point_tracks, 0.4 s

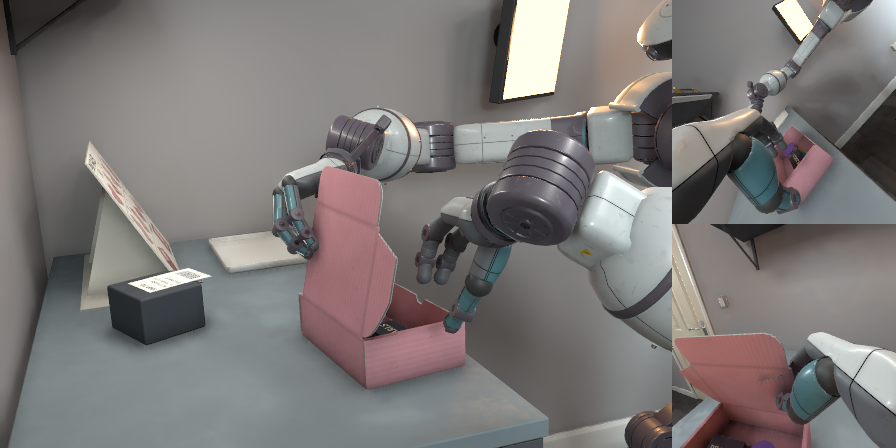R -30 28 1101, 15 85 -51, -91 -7 -40, 1, tips 21 45 151, 27 66 153, 5 67 153. L 134 85 903, -29 81 51, 12 56 -82, 67, tips 22 -15 153, 30 -104 155, 5 -100 155. Base. Camera 1283, -5 -97 -22
0: (304.1, 176.1, 1.161)
1: (321.3, 242.2, 1.105)
2: (308.4, 241.3, 1.096)
3: (0.021, 0.045, 0.151)
4: (0.027, 0.066, 0.153)
5: (0.005, 0.067, 0.153)
10: (483.1, 212.4, 0.841)
11: (453.8, 316.2, 0.867)
12: (436.8, 271.0, 0.938)
13: (0.022, -0.015, 0.153)
14: (0.030, -0.104, 0.155)
15: (0.005, -0.100, 0.155)
base: (0.000, 0.000, 0.000)

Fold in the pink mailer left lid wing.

0: (304.1, 177.4, 1.161)
1: (321.1, 243.7, 1.105)
2: (308.7, 242.9, 1.096)
3: (0.023, 0.067, 0.143)
4: (0.028, 0.046, 0.145)
5: (0.006, 0.059, 0.149)
10: (476.4, 192.2, 0.825)
11: (416.7, 288.2, 0.841)
12: (425.4, 255.6, 0.918)
14: (0.030, -0.101, 0.154)
15: (0.005, -0.101, 0.155)
